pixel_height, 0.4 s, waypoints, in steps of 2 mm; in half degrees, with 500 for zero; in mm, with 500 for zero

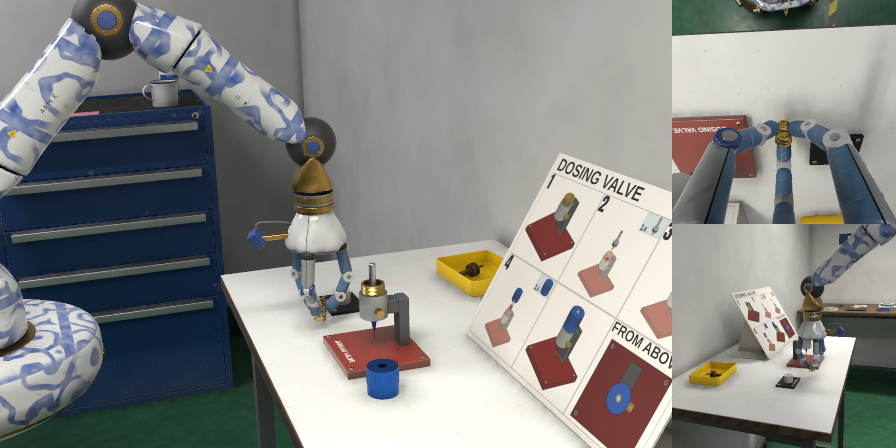R -46 488 1233, 0 100 0, 28 0 96, 15, tips 0 -15 147, 12 7 147, -15 8 147. Camera 1351, -1 28 96, 100 4 0

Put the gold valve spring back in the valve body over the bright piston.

R320232490500500500485t500504498i496497498m504498498
